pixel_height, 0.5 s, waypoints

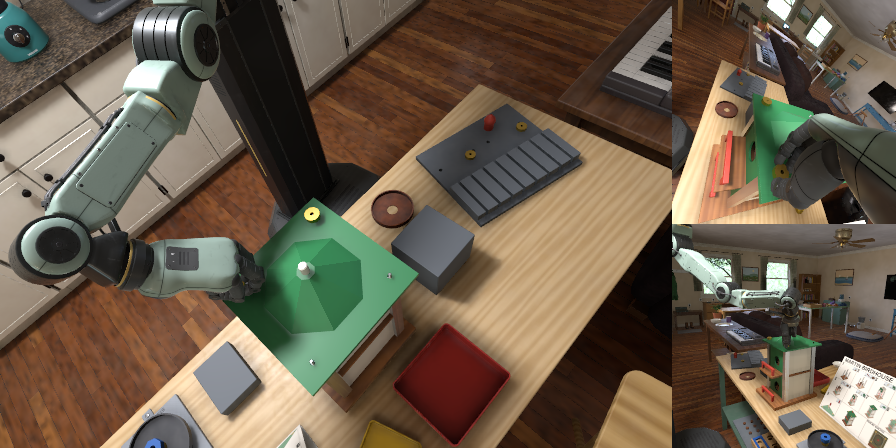R -270 572 247, 0 100 0, 98 0 19, 17, tips 19 37 148, 31 74 150, 7 74 150, -13 52 67. Base. Camera 915, -15 85 51, 98 18 0

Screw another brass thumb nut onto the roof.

R233283342500543500485t501511497i499494498m501494497r500500500 B500500500
